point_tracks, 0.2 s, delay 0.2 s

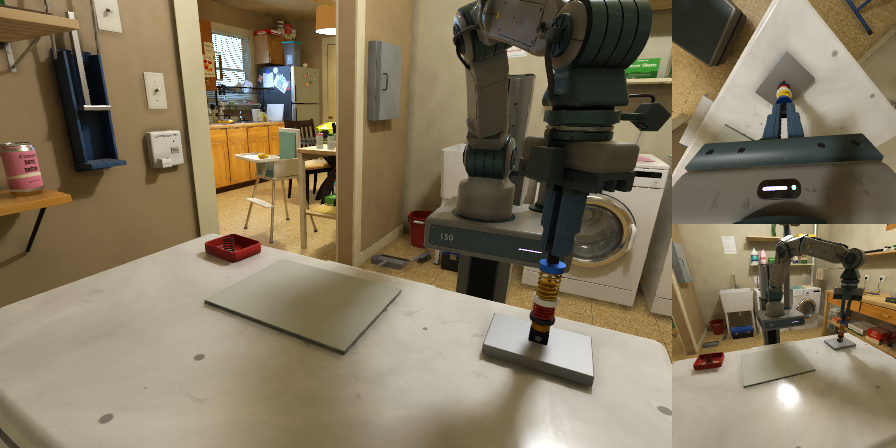R 262 23 448, 0 95 30, 24 29 -93, 8. Camera 307, 0 -95 -30
0: (575.2, 139.0, 0.412)
1: (546.9, 238.2, 0.461)
2: (565.2, 246.1, 0.435)

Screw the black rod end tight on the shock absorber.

0: (574.7, 140.1, 0.413)
1: (557.0, 240.6, 0.456)
2: (553.6, 245.1, 0.442)
